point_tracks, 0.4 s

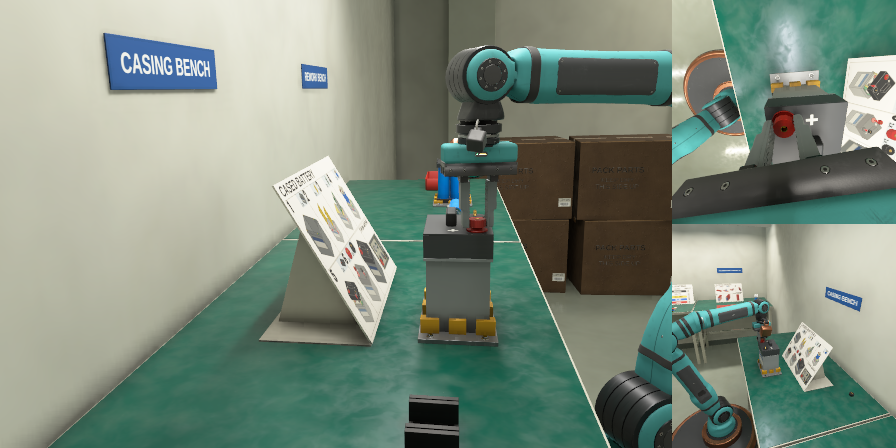R 227 -8 939, 4 98 22, -100 3 5, 27. Camera 403, -4 -97 -22
0: (477.4, 143.0, 0.912)
1: (490.9, 217.7, 0.938)
2: (461.5, 218.5, 0.940)

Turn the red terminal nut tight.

0: (477.4, 142.9, 0.913)
1: (480.4, 219.0, 0.931)
2: (472.2, 216.9, 0.948)
